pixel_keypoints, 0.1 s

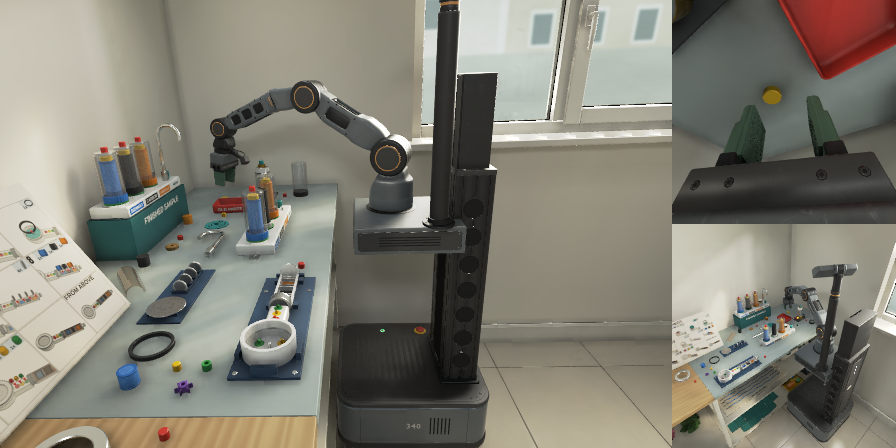R -403 -159 1466, -8 92 38, -37 33 -87, 46. Base. Camera 427, -4 -94 -35

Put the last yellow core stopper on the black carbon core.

R386394521391438521381444522 B500500500
